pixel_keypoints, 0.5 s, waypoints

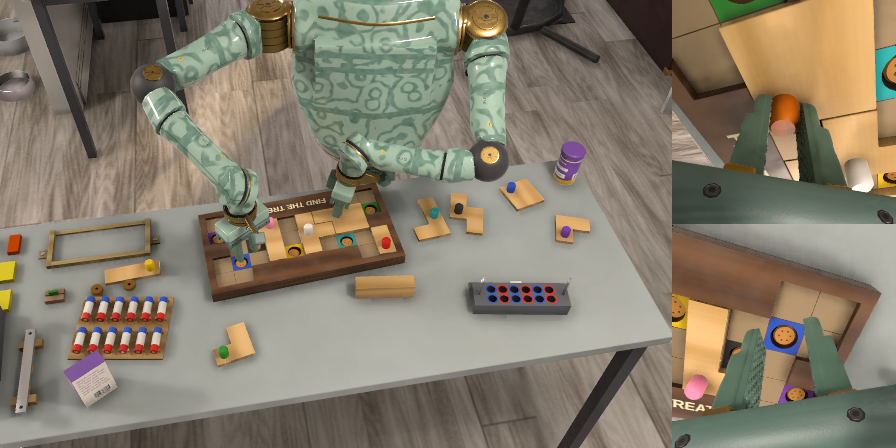R -199 61 1539, -1 65 76, -72 52 -45, 30. L 6 -38 1716, -20 60 78, -27 73 -63, 20. Base. Camera 2195, 1 -65 -76

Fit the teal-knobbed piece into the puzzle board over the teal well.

L512425496498484494504460499
